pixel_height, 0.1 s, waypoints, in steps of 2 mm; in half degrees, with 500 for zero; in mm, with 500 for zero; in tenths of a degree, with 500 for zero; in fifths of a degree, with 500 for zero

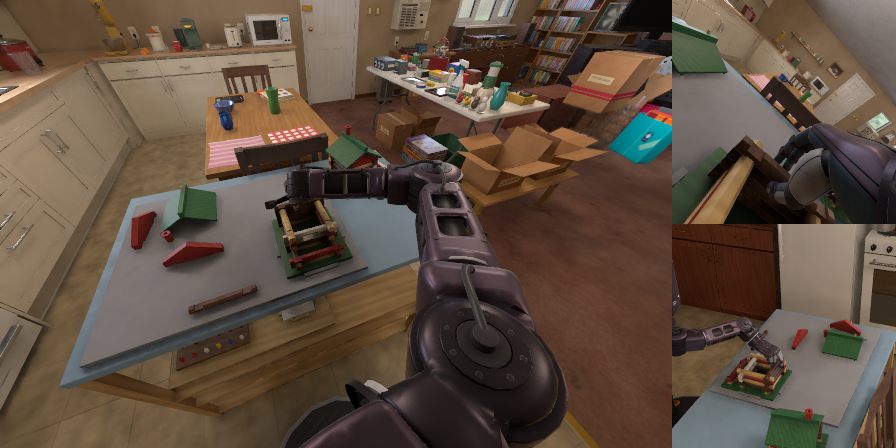R -127 439 520, -5 98 21, -34 -21 92, 21, tips 13 22 104, 20 55 105, 5 56 105, -9 36 47, -19 35 42. Base. Head -42 45. Camera 1359, 0 71 70, 100 0 0

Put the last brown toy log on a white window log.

R293202460500500500502t500499500i500502500m500502500r500499503l501499502 B500500500 E500500
